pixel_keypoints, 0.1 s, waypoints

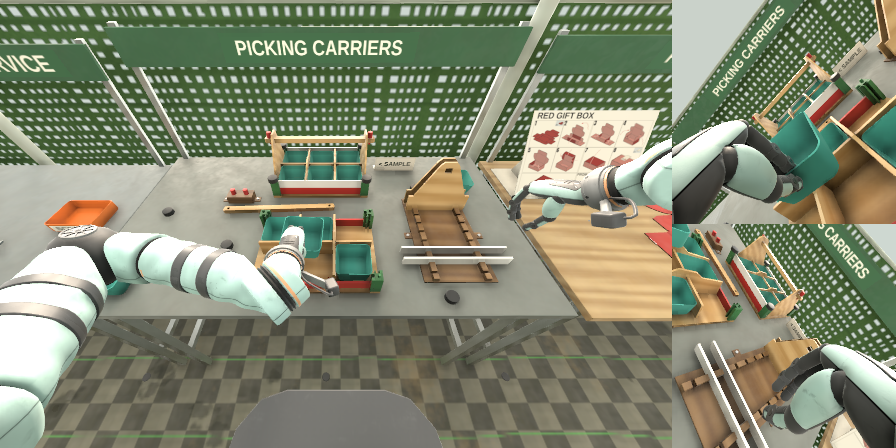R 362 -7 452, 0 66 75, -34 -71 62, 15, tips 12 25 104, 18 53 105, 3 53 105. L -80 57 510, -3 35 94, 7 93 -35, 0, tips 13 -31 105, 18 -42 105, 3 -45 105. Base. Head 0 42. Camera 578, 0 -66 -75

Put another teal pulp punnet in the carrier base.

R729416500692505496675483504t500500500i500500501m500501500 L463518509469551505470533509t501494499i500501499m500503500 B500500500
